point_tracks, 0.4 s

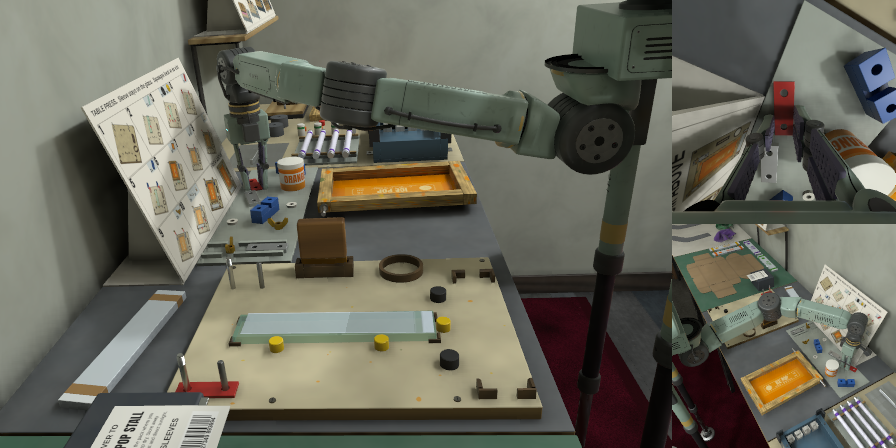R -179 -96 1259, 7 90 42, 94 -20 28, 23. Base. Camera 454, -7 -90 -42
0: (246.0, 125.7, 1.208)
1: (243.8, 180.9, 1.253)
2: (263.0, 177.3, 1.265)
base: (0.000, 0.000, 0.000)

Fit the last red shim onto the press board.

0: (246.4, 97.8, 1.167)
1: (246.2, 155.7, 1.212)
2: (261.8, 152.8, 1.223)
